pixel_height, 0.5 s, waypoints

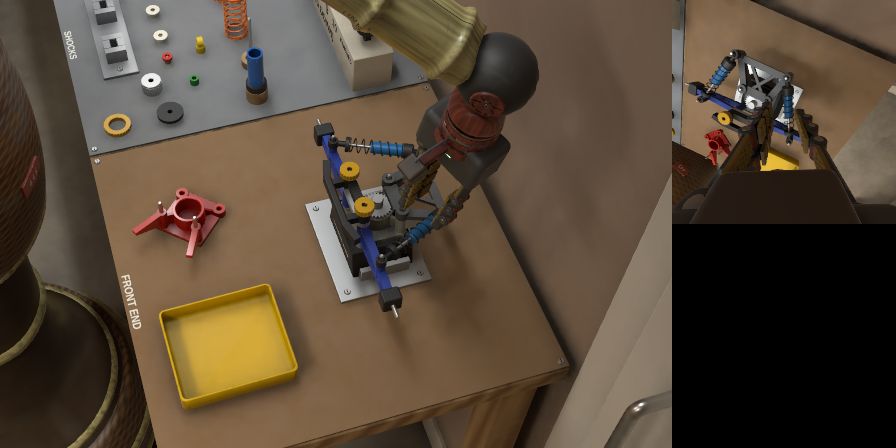R 139 1023 757, -14 98 15, 66 20 -72, 33. Camera 1191, 2 82 58, 100 -2 0

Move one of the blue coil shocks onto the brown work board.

R422224122499500499480
